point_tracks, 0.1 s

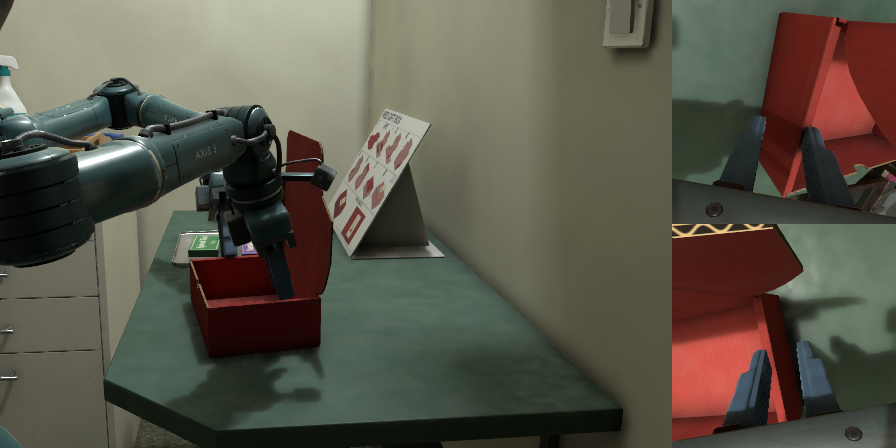R -70 76 911, 20 87 45, 31 38 -87, 22. L -175 46 1159, 14 95 -28, 24 -30 -92, 31. Base. Camera 1185, 1 -97 -23
0: (257.9, 199.6, 0.857)
1: (276.9, 275.2, 0.929)
2: (284.9, 290.1, 0.892)
10: (221.2, 182.8, 1.192)
11: (229.5, 247.2, 1.135)
12: (226.3, 255.5, 1.182)
base: (0.000, 0.000, 0.000)

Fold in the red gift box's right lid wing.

0: (293.8, 199.6, 0.821)
1: (296.7, 278.5, 0.892)
2: (300.7, 287.8, 0.876)
10: (221.8, 187.3, 1.192)
11: (229.6, 252.8, 1.138)
12: (226.4, 260.2, 1.184)
